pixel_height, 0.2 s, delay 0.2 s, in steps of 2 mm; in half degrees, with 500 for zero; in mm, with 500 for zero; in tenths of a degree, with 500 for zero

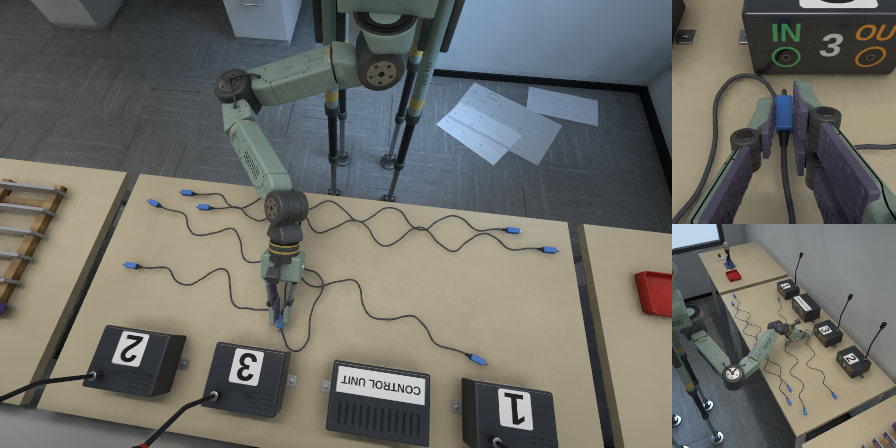R -139 696 65, -11 59 -80, -99 1 14, 13. Base. Camera 1495, -2 93 38, 100 2 0

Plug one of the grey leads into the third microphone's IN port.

R277324400500502501488 B500500500
